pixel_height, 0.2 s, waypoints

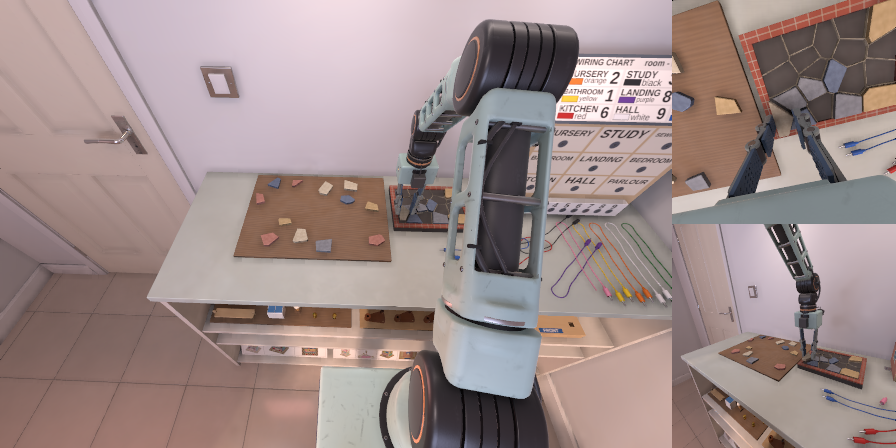R 214 644 579, 1 100 0, 100 -1 -3, 31. Base. Camera 706, 0 78 62, 100 0 0

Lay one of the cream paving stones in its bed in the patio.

R404208054500500501494 B500500500
